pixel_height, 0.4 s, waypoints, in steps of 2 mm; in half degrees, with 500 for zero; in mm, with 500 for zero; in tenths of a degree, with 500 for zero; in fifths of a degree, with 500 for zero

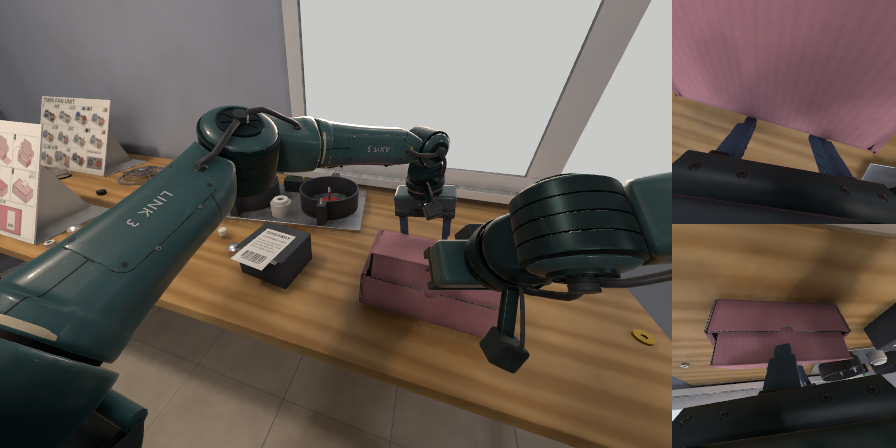R 163 271 260, 1 83 56, -100 1 1, 0. L 196 328 445, 21 98 7, -92 17 37, 70. Base. Head 21 33. Camera 1197, 0 55 84, 100 0 0

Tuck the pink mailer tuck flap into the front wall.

R450252475 L424237434500500500500 B500500500 E499500
